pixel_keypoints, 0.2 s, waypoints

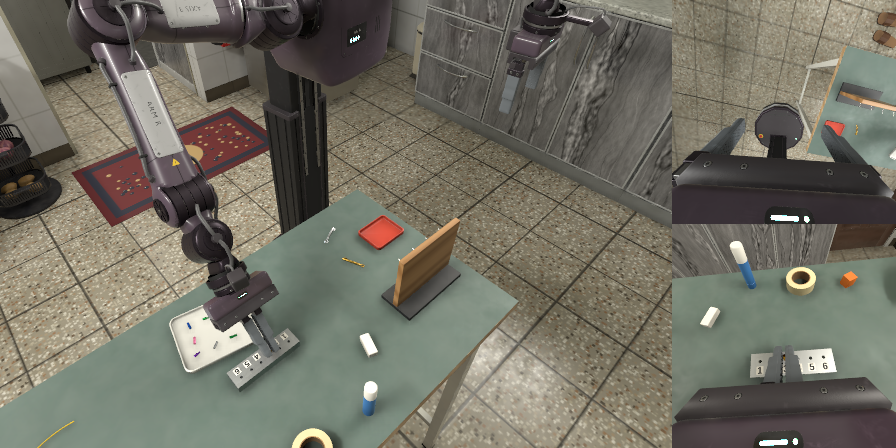R -115 210 732, 45 87 18, -74 48 -47, 4. L 351 -249 817, 1 70 71, -64 55 -53, 110. Camera 712, -1 -70 -71

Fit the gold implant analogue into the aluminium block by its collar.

R394592522438672505424688502 L702208500667325500695285500
